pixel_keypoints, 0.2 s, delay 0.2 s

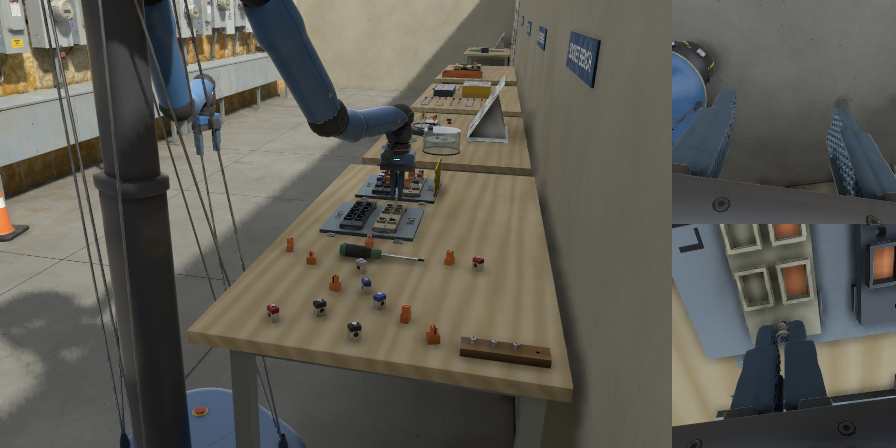R 177 -89 1713, 0 94 34, -97 -9 24, 9. L -447 -261 2057, 0 94 35, 58 -28 77, 68. Base. Camera 564, 0 -94 -34

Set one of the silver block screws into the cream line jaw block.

R561397502562458502555456501 L370337500 B500500500
